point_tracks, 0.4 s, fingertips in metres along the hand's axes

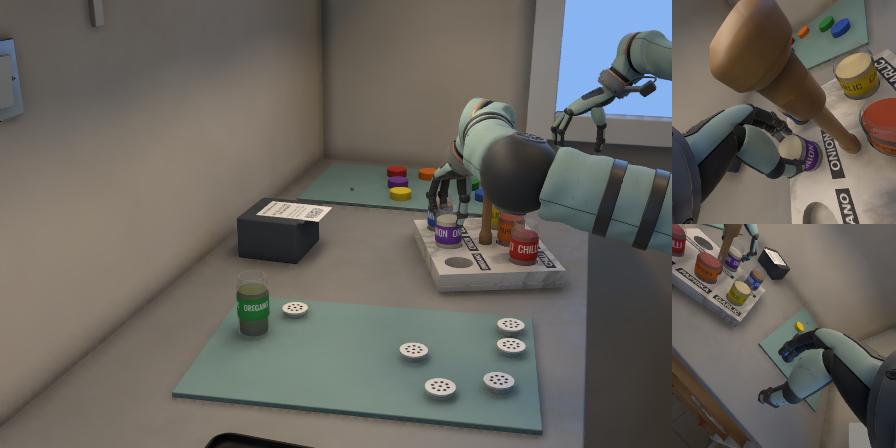R 465 -149 1506, 0 94 35, -99 -5 14, 54, tips 13 6 105, 20 72 105, 5 73 105. L 191 -13 1324, 1 94 35, 49 30 -82, 36, tips 13 -13 104, 21 -62 105, 5 -63 105. Base. Camera 530, -1 -94 -35
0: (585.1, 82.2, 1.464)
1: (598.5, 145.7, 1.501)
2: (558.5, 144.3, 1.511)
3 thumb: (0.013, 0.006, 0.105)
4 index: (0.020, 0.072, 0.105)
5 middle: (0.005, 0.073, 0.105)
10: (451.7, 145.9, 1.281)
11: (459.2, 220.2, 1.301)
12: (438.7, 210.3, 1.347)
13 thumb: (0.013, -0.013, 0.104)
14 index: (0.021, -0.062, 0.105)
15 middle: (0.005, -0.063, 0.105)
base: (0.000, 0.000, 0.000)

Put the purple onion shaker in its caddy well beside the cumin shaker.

0: (585.2, 82.2, 1.464)
1: (598.7, 145.6, 1.500)
2: (558.4, 144.3, 1.511)
3 thumb: (0.013, 0.005, 0.105)
10: (451.4, 145.2, 1.281)
11: (459.1, 219.8, 1.300)
12: (438.1, 209.5, 1.348)
13 thumb: (0.013, -0.012, 0.104)
14 index: (0.021, -0.064, 0.105)
15 middle: (0.005, -0.065, 0.105)
